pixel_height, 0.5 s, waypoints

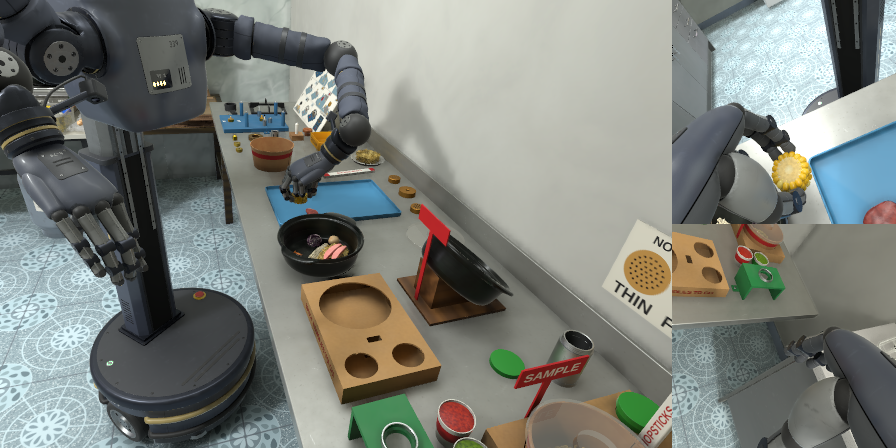R -270 318 430, 0 100 0, 88 0 -48, 96, tips 15 -12 123, 21 106 124, 4 106 125, -13 107 122, -28 104 102. L -54 473 929, -9 97 24, 93 0 36, 34, tips 15 -22 125, 24 -71 126, 6 -71 125, -10 -41 61, -21 -40 55. Base. Camera 582, 4 51 86, 100 -8 0

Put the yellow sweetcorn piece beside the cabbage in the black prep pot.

R104249264 L303213098500403500485t500495499i500503499m500502499r500500500l500500500 B500500500
